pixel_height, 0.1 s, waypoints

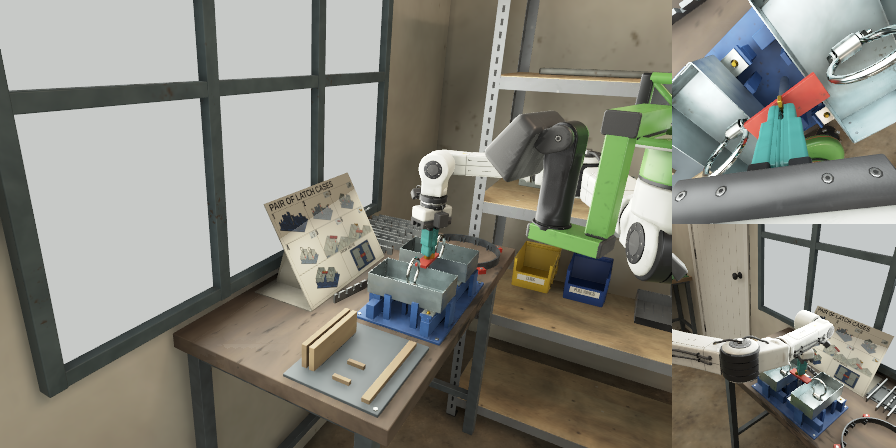R 255 490 1165, -1 100 0, 86 1 51, 3. Base. Camera 630, 1 34 94, 100 -2 0

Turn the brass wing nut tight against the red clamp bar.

R427249140500575499497 B500500500
